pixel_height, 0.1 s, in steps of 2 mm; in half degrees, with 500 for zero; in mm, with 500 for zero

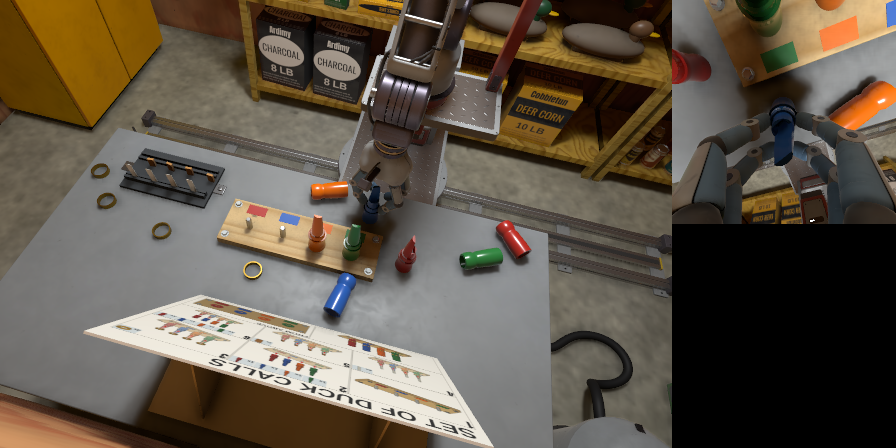R 127 672 486, 0 100 -1, -84 0 54, 25, tips 18 -21 146, 18 20 146, -18 13 144, -18 -14 145. Camera 1583, 5 85 53, 100 -6 0

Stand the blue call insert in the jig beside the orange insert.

R377195457500500500485t500505498i500492498m500500500r500500500
